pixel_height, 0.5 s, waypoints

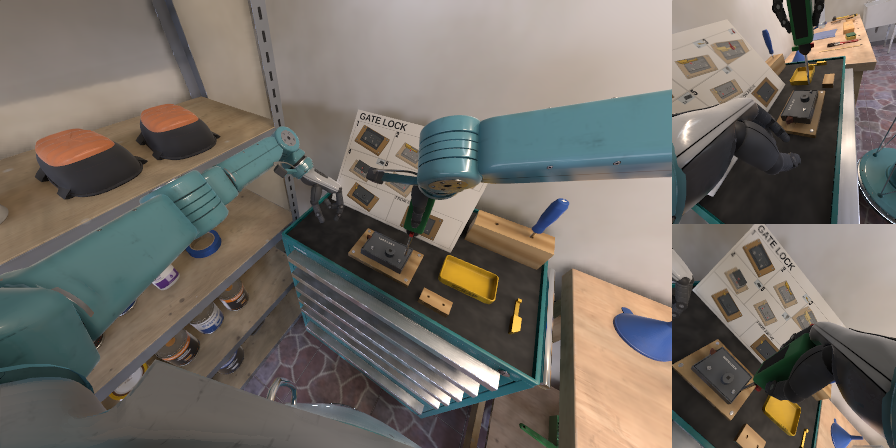R 172 330 343, 4 100 2, 45 -4 89, 36, tips 15 21 124, 24 71 125, 6 71 125. L -19 450 451, 5 91 -42, -99 0 -12, 13, tips 15 -27 124, 15 -66 125, 6 -44 74. Base. Camera 543, 0 73 69, 100 0 0

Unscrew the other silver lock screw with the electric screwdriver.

R475195239500503500485t502529491i498484496m499485495 L328216092500500500499t501500500i500500500m499500500 B500500500
